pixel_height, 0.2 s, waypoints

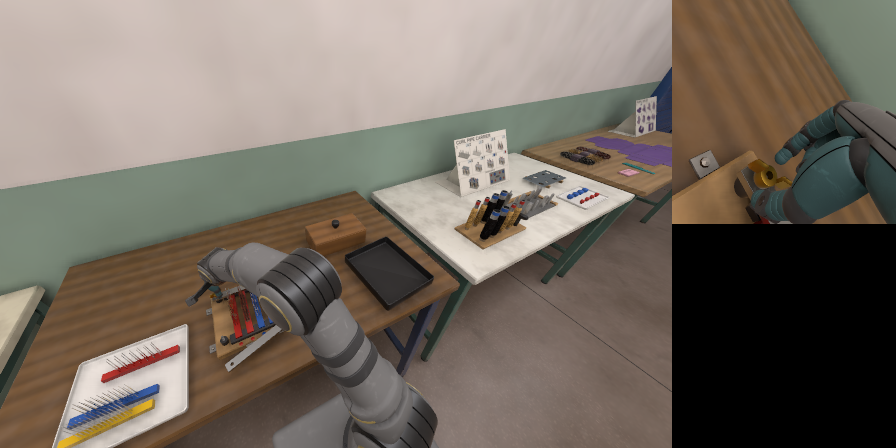R -352 591 425, 0 100 1, -73 -1 68, 17, tips 13 19 104, 13 60 105, 5 36 62. Base. Head -26 38. Camera 651, 0 62 78, 100 0 0

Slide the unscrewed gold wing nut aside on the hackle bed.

R215291061499499499501t500499500i500500500m500500500 B500500500
